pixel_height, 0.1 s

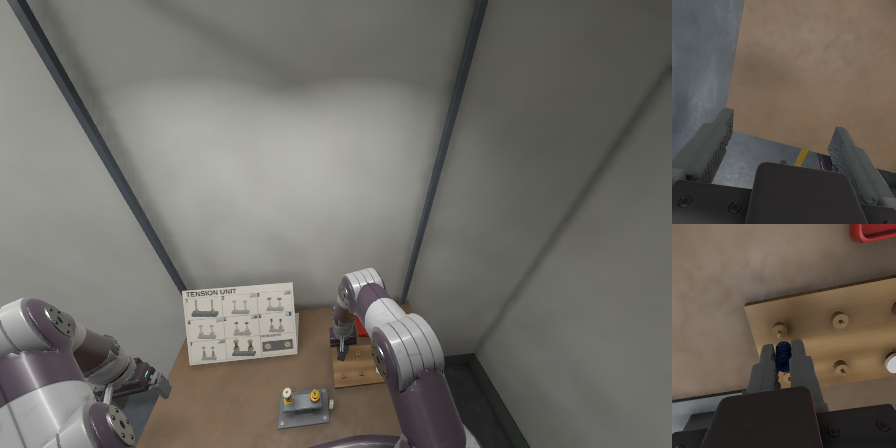R 26 886 445, 0 100 0, 99 0 10, 15. L -515 725 240, 0 100 0, 97 0 23, 94. Base. Camera 962, 0 56 83, 100 0 0

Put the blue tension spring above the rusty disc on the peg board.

R341349074500500500494 L144396237 B500500500
